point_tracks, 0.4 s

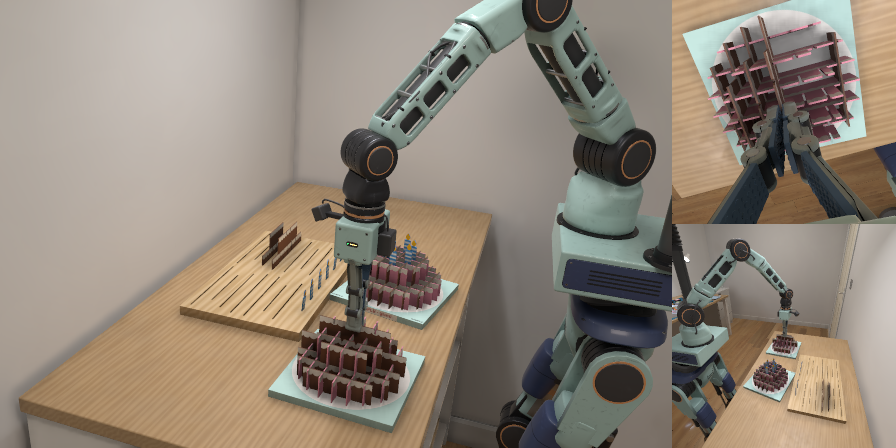R 32 155 1087, -6 92 38, 36 -33 87, 1. Base. Camera 669, 6 -92 -37
0: (359.9, 251.2, 1.041)
1: (352.4, 320.3, 1.077)
2: (356.6, 314.4, 1.096)
base: (0.000, 0.000, 0.000)

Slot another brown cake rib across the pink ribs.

0: (359.5, 256.1, 1.045)
1: (352.1, 324.7, 1.081)
2: (356.1, 319.1, 1.099)
